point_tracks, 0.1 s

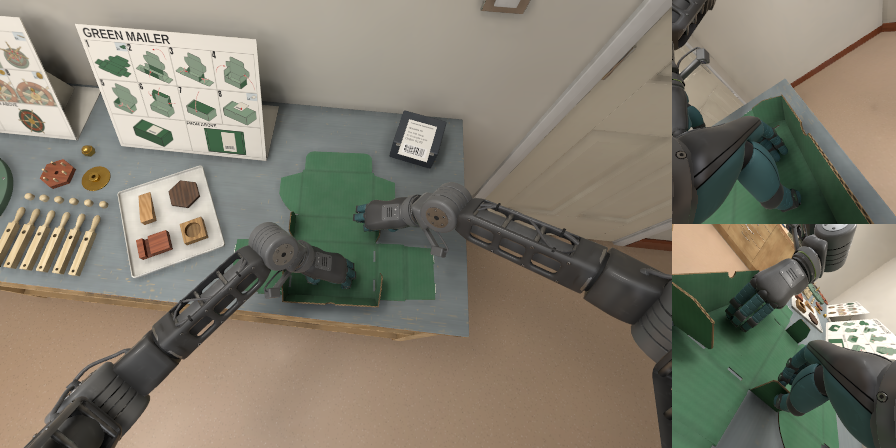R 102 3 798, 2 12 99, -100 -5 3, 12, tips 16 39 124, 22 51 120, 4 80 126, -13 81 121. L -17 138 782, -2 40 92, -100 -6 0, 52, tips 15 -13 125, 22 -82 125, 4 -79 125, -12 -81 122. Base. Head 0 69. Camera 1617, 0 -36 -93
0: (383.2, 217.3, 0.679)
1: (383.6, 224.5, 0.798)
2: (370.5, 223.9, 0.799)
3: (0.016, 0.039, 0.124)
4: (0.022, 0.051, 0.120)
5: (0.004, 0.080, 0.126)
6: (-0.013, 0.081, 0.121)
10: (328.2, 267.0, 0.672)
11: (312.8, 280.2, 0.782)
12: (343.3, 281.9, 0.782)
13: (0.015, -0.013, 0.125)
14: (0.022, -0.082, 0.125)
15: (0.004, -0.079, 0.125)
16: (-0.012, -0.081, 0.122)
base: (0.000, 0.000, 0.000)
head: (-0.001, 1.200)

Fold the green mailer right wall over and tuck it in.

0: (382.7, 229.9, 0.663)
1: (380.8, 231.8, 0.782)
2: (372.4, 231.3, 0.783)
3: (0.011, 0.062, 0.115)
4: (0.020, 0.039, 0.113)
6: (-0.013, 0.080, 0.121)
10: (328.7, 268.3, 0.683)
11: (310.3, 281.4, 0.791)
12: (343.5, 283.4, 0.794)
14: (0.022, -0.080, 0.125)
15: (0.001, -0.096, 0.129)
head: (0.002, 1.199)
